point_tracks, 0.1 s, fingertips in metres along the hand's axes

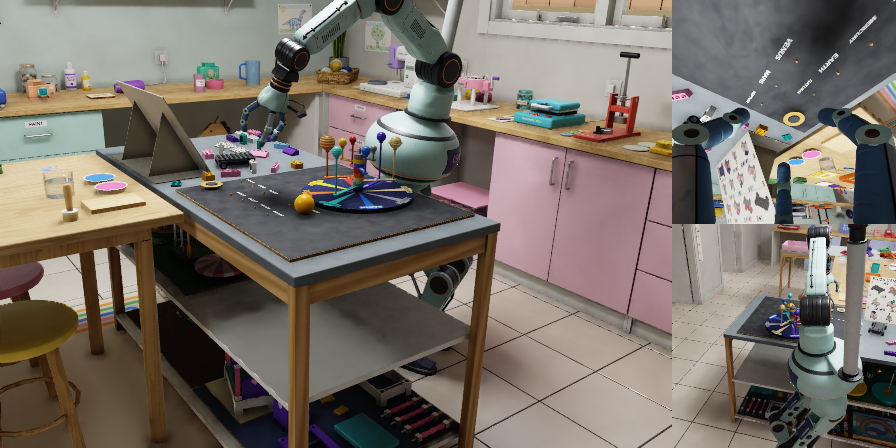R -219 -257 1880, -40 84 38, -68 1 -73, 87, tips 0 -52 147, 44 26 147, -45 26 147. Base. Camera 1331, 2 -94 -34
0: (274.3, 97.0, 1.835)
1: (273.3, 136.2, 1.919)
2: (245.0, 132.9, 1.841)
3 thumb: (0.000, -0.052, 0.147)
4 index: (0.044, 0.026, 0.147)
5 middle: (-0.045, 0.026, 0.147)
base: (0.000, 0.000, 0.000)

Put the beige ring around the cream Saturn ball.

0: (261.4, 106.6, 1.843)
1: (257.2, 144.0, 1.930)
2: (229.8, 140.2, 1.848)
